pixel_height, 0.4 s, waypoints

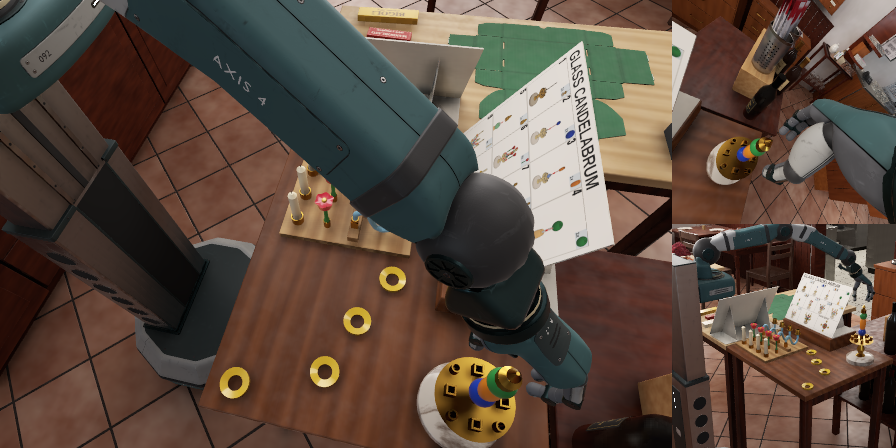R 166 449 94, -8 100 5, 84 9 -54, 54, tips 15 12 124, 21 81 125, 4 82 126. Base. Camera 799, -4 86 52, 100 5 0

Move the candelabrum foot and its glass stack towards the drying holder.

R527366334494499491501t500500500i500500500 B500500500
